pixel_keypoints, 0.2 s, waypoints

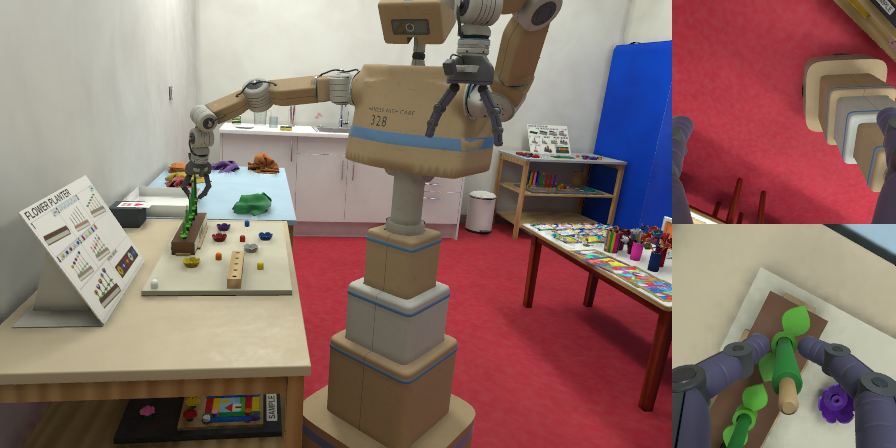R -514 -104 1846, -24 81 53, 84 -11 54, 19, tips 0 -18 147, 0 18 147. L 250 -176 995, -5 96 27, -74 -22 63, 126, tips 0 75 146, 0 -74 147. Base. Camera 562, 5 -96 -27

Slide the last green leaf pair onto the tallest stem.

R362408491347452484369450498t500475499i500526499 L632271500 B500500500
